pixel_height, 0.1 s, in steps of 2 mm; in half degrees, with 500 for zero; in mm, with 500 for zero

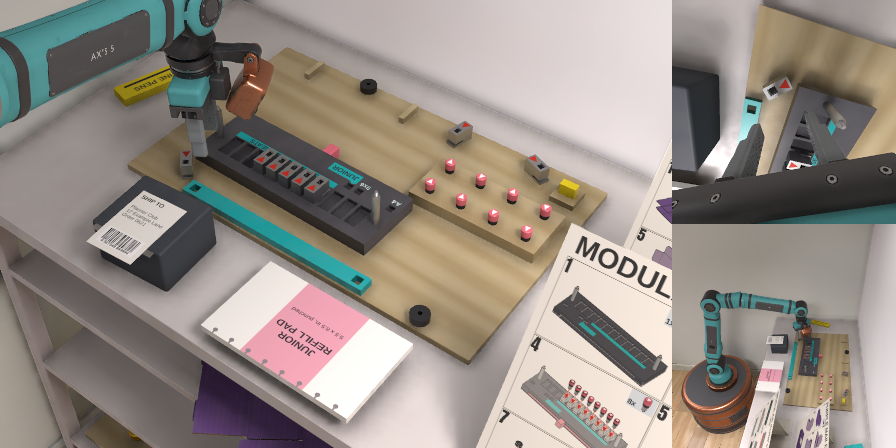R -195 915 1087, 3 100 -1, 16 0 99, 49. Camera 1820, -1 71 70, 100 1 0

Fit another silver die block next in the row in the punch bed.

R181139447500476503500
